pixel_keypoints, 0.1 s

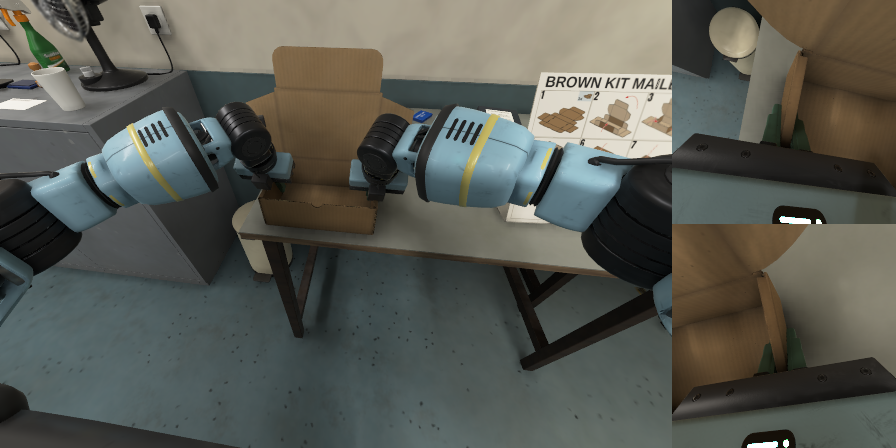R 90 -68 595, 6 27 96, 99 10 -9, 9. L -142 -92 614, 5 29 96, 99 11 -9, 9. Base. Head 8 47. Camera 1215, 0 -69 -73

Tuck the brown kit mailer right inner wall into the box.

R540432534529463527539465528 L427407507447446505440445504 B500500500
